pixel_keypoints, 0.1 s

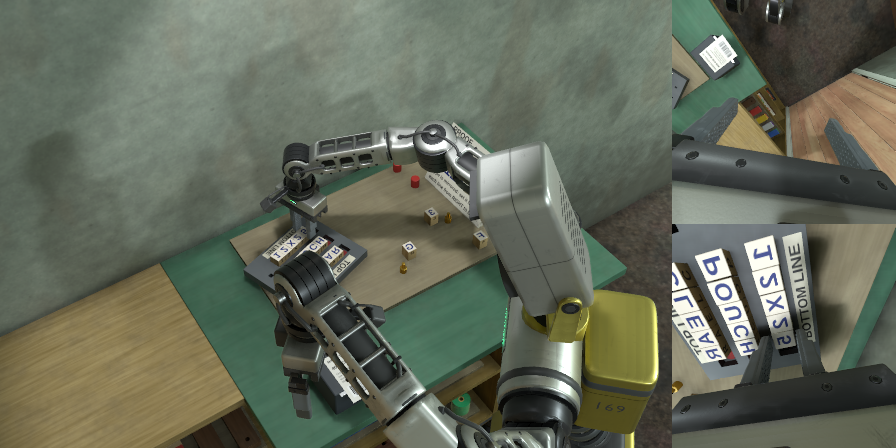R -72 10 1879, 4 68 74, -77 -45 45, 31. L -30 211 1171, 4 67 74, -23 73 -65, 110. Base. Camera 1453, -4 -67 -74

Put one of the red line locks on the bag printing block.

R465440494477504494460489494 L472647500 B500500500
